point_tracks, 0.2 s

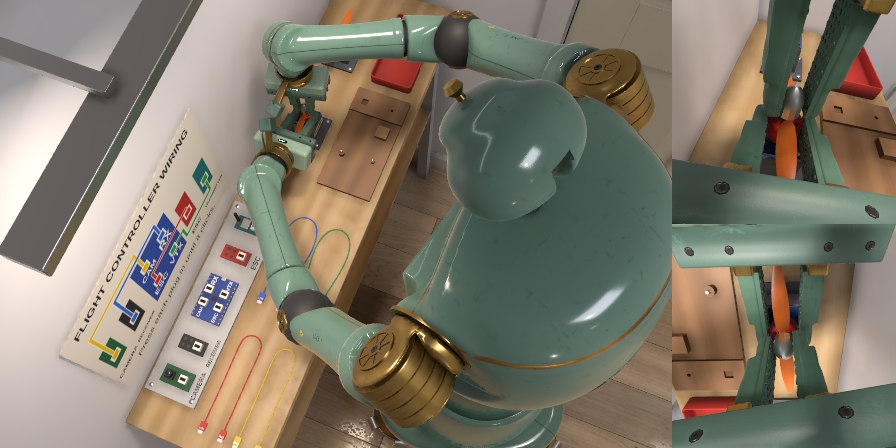R -62 -229 1505, 8 35 93, -98 -15 14, 17. L -61 -215 1532, 38 -70 60, 92 34 -19, 27. Base. Camera 1427, -7 -34 -94
0: (294.9, 72.9, 1.393)
1: (312.2, 106.7, 1.502)
2: (293.9, 104.3, 1.508)
10: (278.4, 153.8, 1.460)
11: (315.0, 118.3, 1.528)
12: (293.2, 110.9, 1.537)
base: (0.000, 0.000, 0.000)

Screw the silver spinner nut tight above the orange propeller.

0: (294.6, 73.1, 1.393)
1: (309.0, 109.5, 1.501)
2: (297.1, 101.6, 1.510)
10: (278.4, 153.9, 1.460)
11: (312.7, 117.6, 1.529)
12: (295.4, 111.8, 1.536)
